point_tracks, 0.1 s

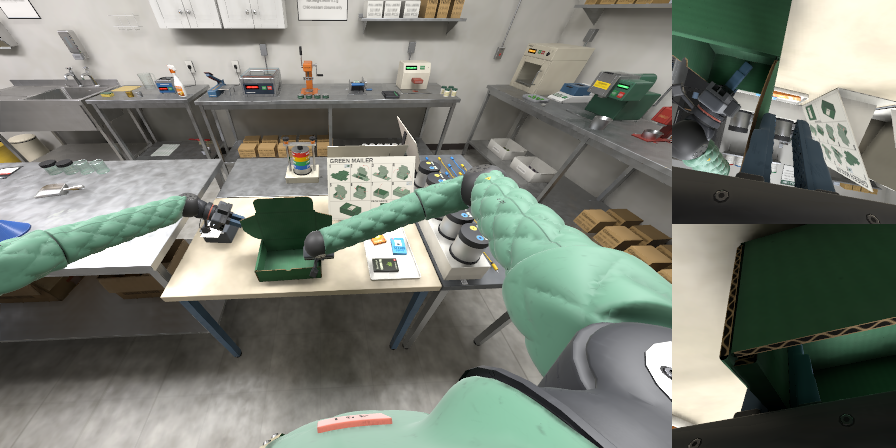R -67 140 928, -3 35 94, -100 5 -5, 9. L -351 -1 886, 86 32 39, -7 -69 72, 17. Base. Camera 769, 0 -72 -69
0: (317.7, 249.8, 0.816)
1: (322.5, 256.5, 0.929)
2: (315.4, 256.9, 0.927)
10: (213.8, 212.5, 0.839)
11: (247.4, 219.7, 0.899)
12: (245.4, 226.1, 0.873)
base: (0.000, 0.000, 0.000)

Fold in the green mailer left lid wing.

0: (317.9, 251.9, 0.823)
1: (322.4, 257.5, 0.937)
2: (315.9, 257.8, 0.936)
10: (215.1, 215.1, 0.830)
11: (249.3, 221.0, 0.894)
12: (246.6, 229.9, 0.858)
